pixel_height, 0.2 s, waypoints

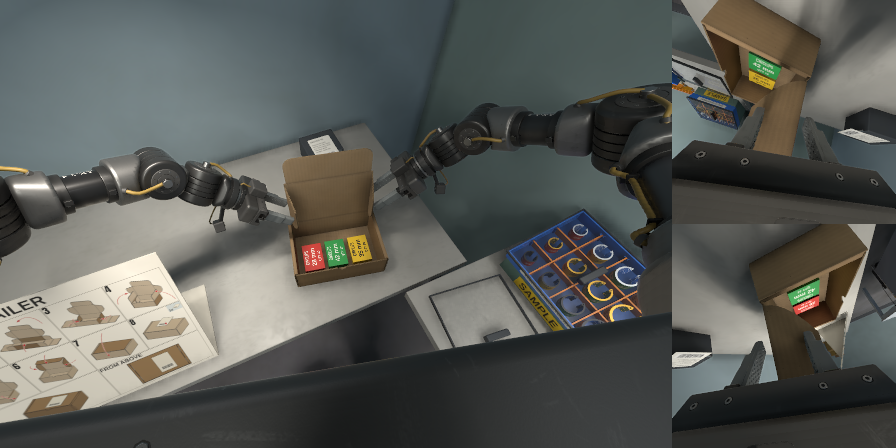R 104 599 468, -72 67 -16, 8 -14 -99, 54. L -125 598 421, 73 67 15, -32 14 93, 54. Base. Head -9 57. Camera 757, 0 84 54, 100 0 0

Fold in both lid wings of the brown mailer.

R366195163515486508452 L294207165517514499452 B500500500
